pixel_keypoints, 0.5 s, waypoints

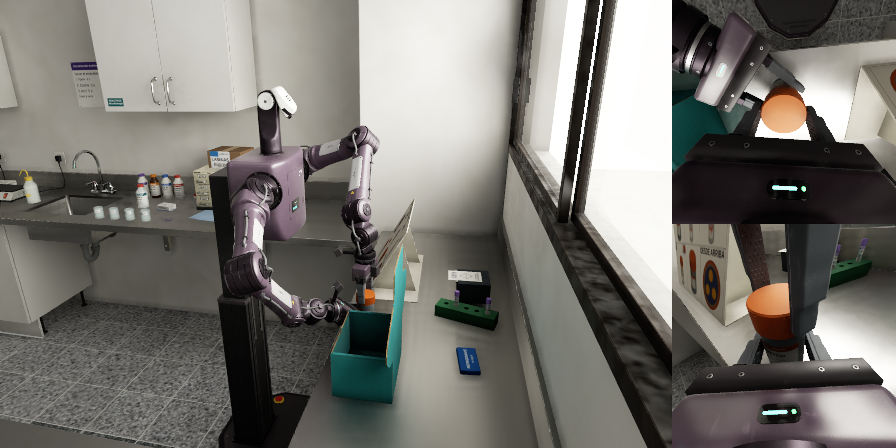R 101 283 1552, 81 8 58, 54 27 -80, 54. L 95 230 1531, 3 94 34, 41 -33 85, 61. Base. Camera 837, -3 -94 -34

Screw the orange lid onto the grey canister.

R500628499524621497535633502 L528554501533595504523615497 B500500500
